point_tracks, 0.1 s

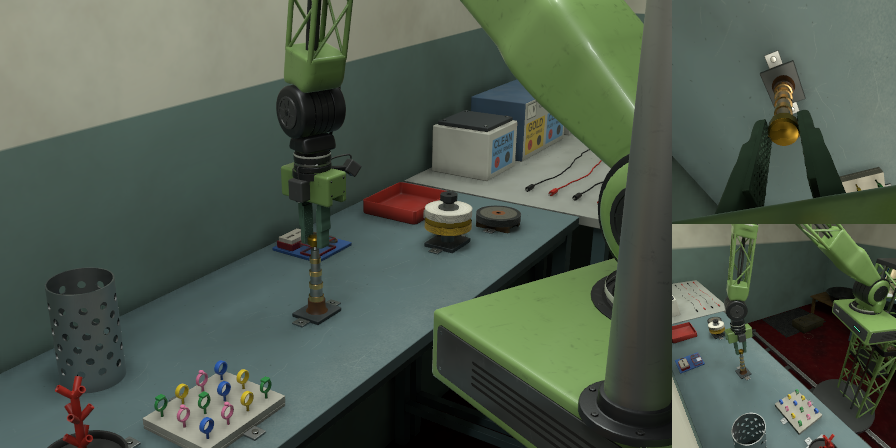R -36 37 1450, 2 94 35, 74 22 -63, 27. Camera 1483, -2 -93 -35
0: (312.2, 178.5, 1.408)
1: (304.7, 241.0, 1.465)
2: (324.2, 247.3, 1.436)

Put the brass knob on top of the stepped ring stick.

0: (312.3, 180.0, 1.410)
1: (307.8, 242.5, 1.466)
2: (321.2, 248.6, 1.439)
